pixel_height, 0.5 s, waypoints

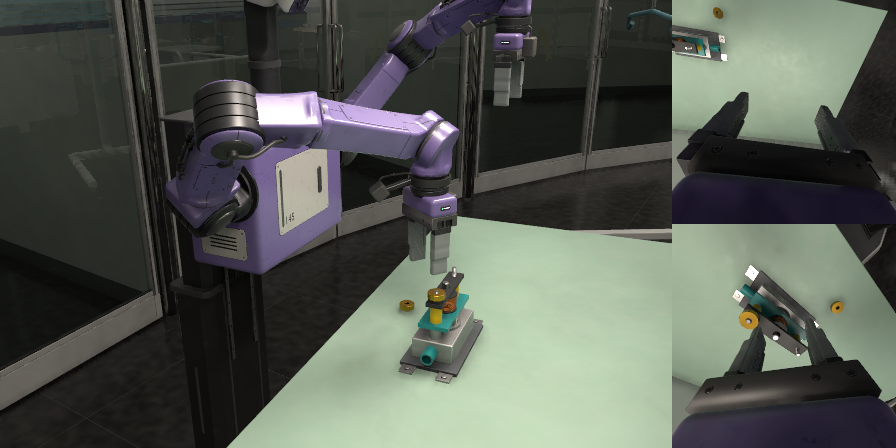R 146 443 1015, 0 100 0, -42 0 91, 56. L 343 216 1313, 0 100 0, 47 0 88, 94. Base. Camera 609, -1 35 94, 100 3 0

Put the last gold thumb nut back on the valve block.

R408259114500452501500 L507094393 B500500500
